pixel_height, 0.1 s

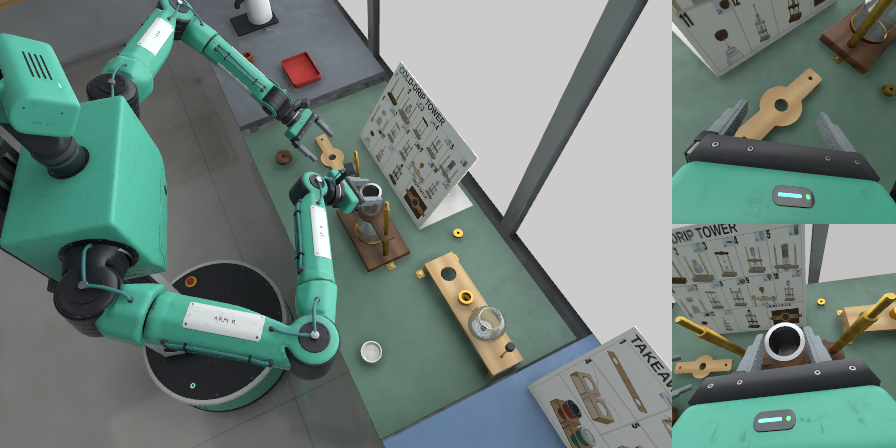R 11 985 653, 70 61 37, 48 -1 -88, 56. L -143 1156 959, 65 68 -35, -48 0 -88, 104. Base. Camera 1215, -7 87 49, 100 8 0

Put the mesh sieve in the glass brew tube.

R369190230500500500520 L321145059 B500500500
